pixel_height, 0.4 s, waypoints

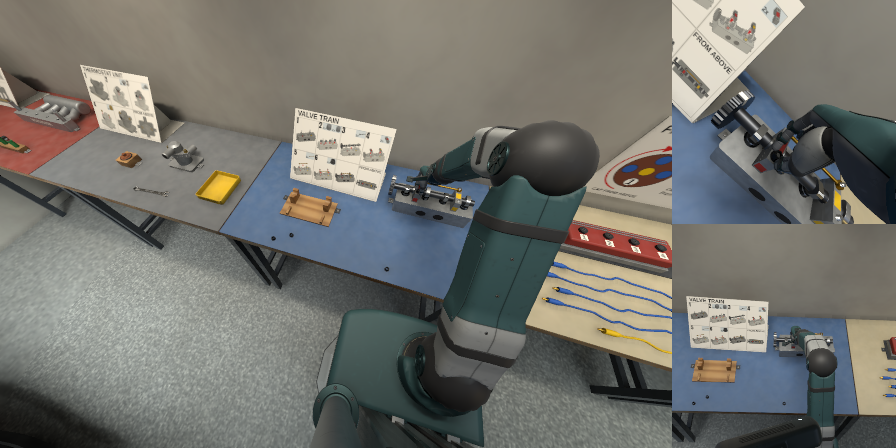R 317 646 574, 0 100 0, 23 0 97, 0, tips 7 36 124, 24 56 125, 6 44 70. Base. Camera 780, 0 84 54, 100 0 0

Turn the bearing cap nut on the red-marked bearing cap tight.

R418188134500500500508t508494500i493507500m500500499 B500500500
